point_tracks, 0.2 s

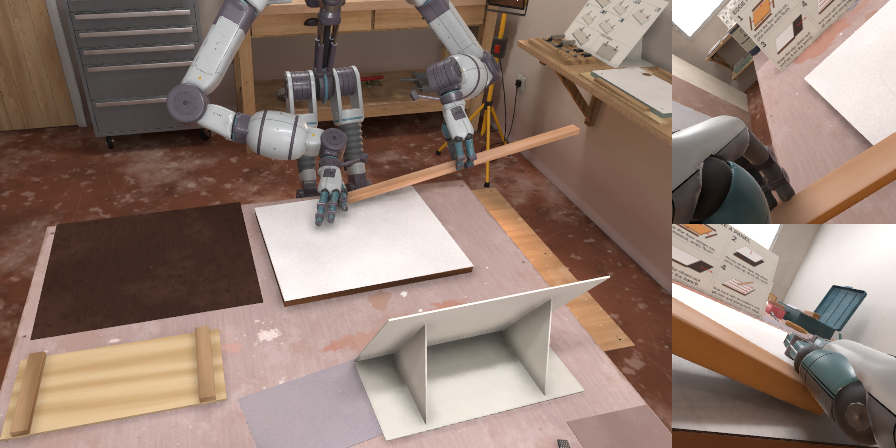R -7 -1 1660, 2 99 14, -19 14 -97, 32, tips 65 130 91, 37 177 119, 6 189 125. L 359 -186 1688, 15 80 58, -29 -53 80, 28, tips 18 -32 153, 30 -80 154, 6 -81 154. Base. Camera 1678, 2 -82 -57
0: (331.6, 181.0, 1.643)
1: (334.3, 221.3, 1.685)
2: (330.8, 223.8, 1.634)
3: (0.065, 0.130, 0.091)
4: (0.037, 0.177, 0.119)
5: (0.006, 0.189, 0.125)
10: (455.8, 122.9, 1.619)
11: (453.2, 156.1, 1.707)
12: (460.7, 163.3, 1.669)
13: (0.018, -0.032, 0.153)
14: (0.030, -0.080, 0.154)
15: (0.006, -0.081, 0.154)
base: (0.000, 0.000, 0.000)

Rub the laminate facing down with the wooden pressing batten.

0: (351.8, 185.4, 1.675)
1: (350.8, 225.4, 1.713)
2: (348.5, 227.2, 1.661)
3: (0.067, 0.129, 0.092)
4: (0.037, 0.177, 0.120)
5: (0.006, 0.189, 0.126)
10: (473.1, 121.2, 1.630)
11: (470.7, 155.3, 1.713)
12: (476.1, 160.2, 1.687)
13: (0.023, -0.060, 0.144)
14: (0.029, -0.063, 0.148)
15: (0.006, -0.072, 0.151)
base: (0.000, 0.000, -0.001)
